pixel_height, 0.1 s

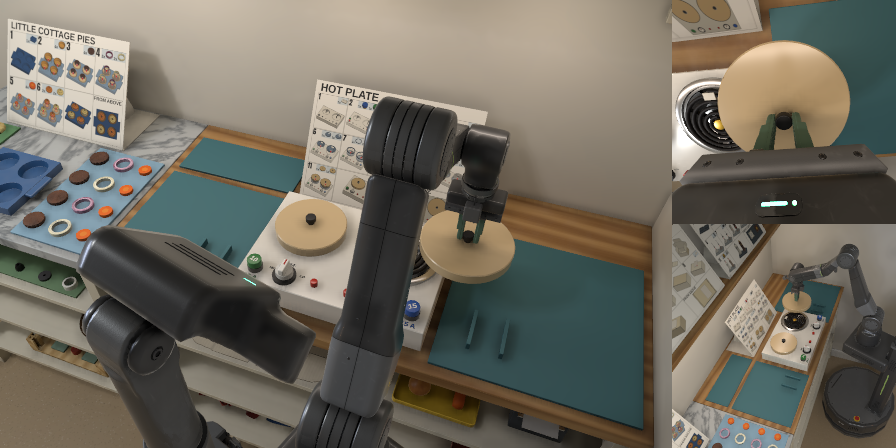R 269 867 833, 0 100 0, 93 0 -36, 23. Base. Camera 1019, -1 71 71, 100 1 0

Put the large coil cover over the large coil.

R443227164500500501477 B500500500
